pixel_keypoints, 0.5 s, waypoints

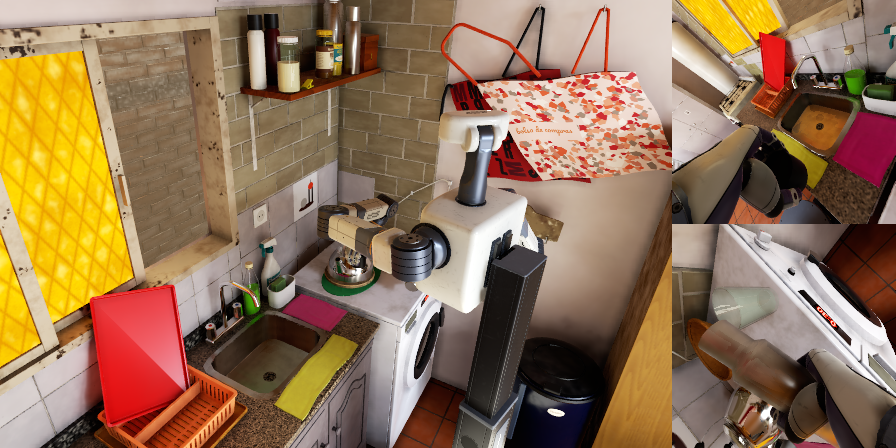R 333 195 2035, -85 -27 45, 12 73 67, 14, tips 15 23 121, 19 58 123, 3 47 123, -12 52 120, -27 74 109. L 81 128 1698, -1 89 46, 83 -25 49, 46, tips 16 -15 124, 20 -76 125, 3 -76 125, -12 -68 121, -28 -83 110. Base. Camera 1211, 1 -89 -46

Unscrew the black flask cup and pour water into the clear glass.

R600572500574557503574562498t505541484i501479492m503492496r500499499l500499500 L522507499527547497515553502t502466490i499522495m501514496r501501500l500500500 B500500500
